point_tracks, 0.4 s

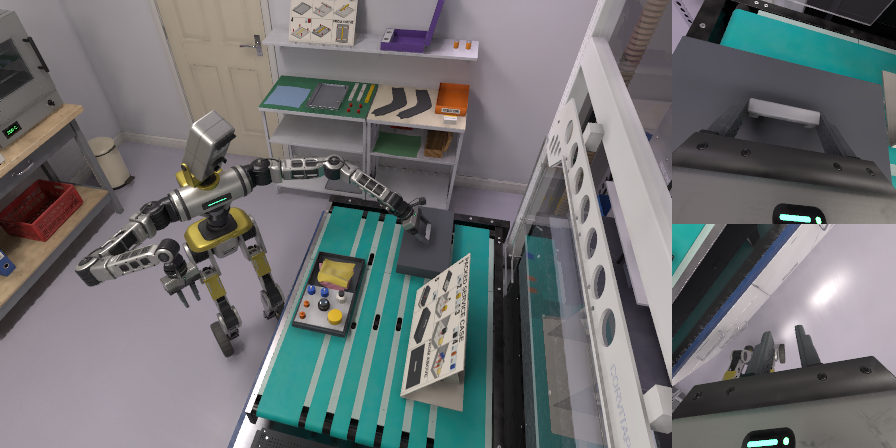R -483 255 1439, 18 83 54, -74 47 -48, 31. L 373 35 1756, 72 60 36, -25 70 -67, 90. Base. Camera 1370, -4 -70 -71
0: (177.2, 271.8, 1.374)
1: (197.4, 294.9, 1.451)
2: (183.7, 303.5, 1.426)
10: (407.1, 213.7, 1.713)
11: (424.9, 241.4, 1.720)
12: (427.8, 222.1, 1.793)
base: (0.000, 0.000, 0.000)

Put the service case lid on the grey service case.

0: (177.2, 271.7, 1.374)
1: (197.4, 294.9, 1.451)
2: (183.7, 303.5, 1.426)
10: (404.7, 212.5, 1.699)
11: (422.8, 239.3, 1.710)
12: (425.5, 222.1, 1.775)
